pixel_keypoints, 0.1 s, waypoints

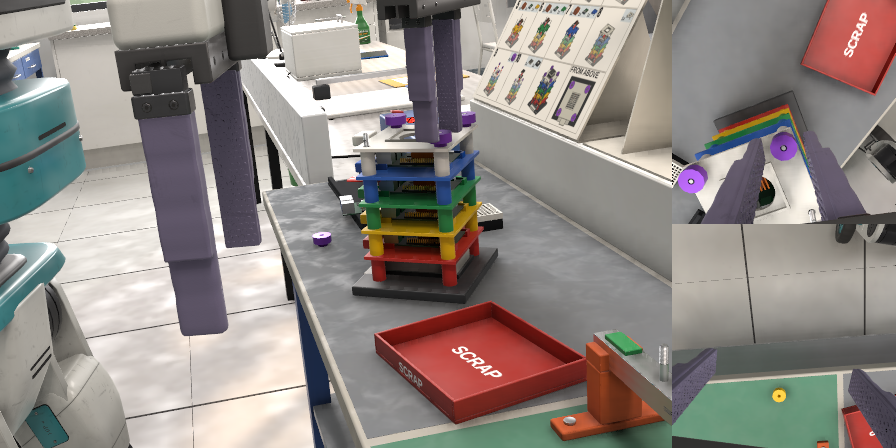R -68 25 508, 11 95 30, 4 -31 95, 128. L 110 -105 887, 10 95 30, -59 30 -74, 39. Base. Camera 379, -11 -95 -30

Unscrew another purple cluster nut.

R357264500 L594183500589363503613347498 B500500500
